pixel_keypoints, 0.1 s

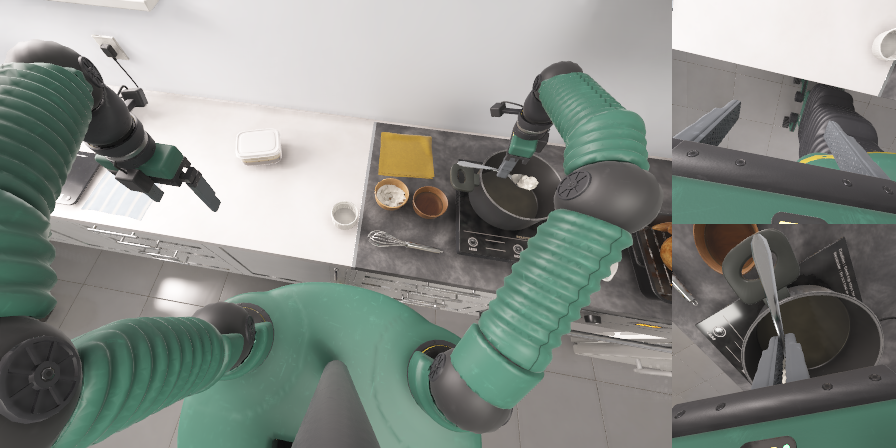R 462 -146 732, 16 47 87, 43 -83 37, 7. L -298 -49 524, 0 40 92, 98 16 -7, 110. Base. Camera 1741, 0 -40 -92

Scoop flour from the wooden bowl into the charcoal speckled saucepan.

R684371500664423502665415498 L309405500 B500500500
